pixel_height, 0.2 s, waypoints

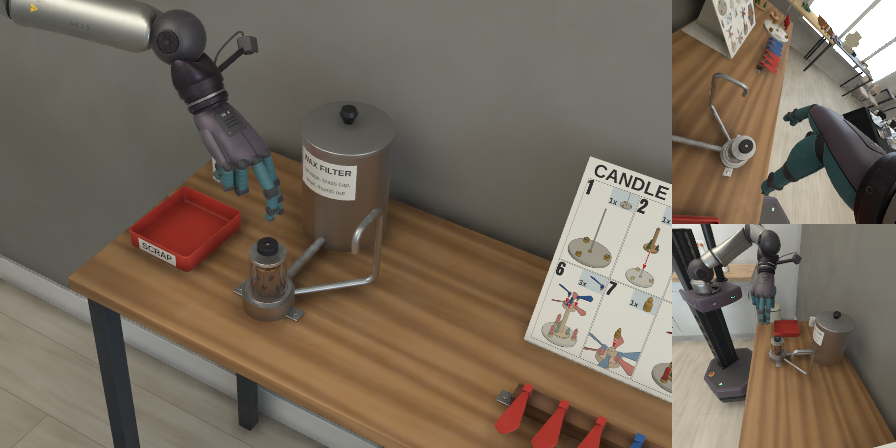R -101 891 1128, 0 100 0, 71 0 -70, 96, tips 15 -12 123, 23 106 124, 6 106 125, -10 40 66, -21 39 59. Base. Camera 1133, 2 64 76, 100 -3 0

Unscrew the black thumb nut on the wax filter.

R245189242500500501500t500500500i499500500m500500500r500500500l500500500 B516460547
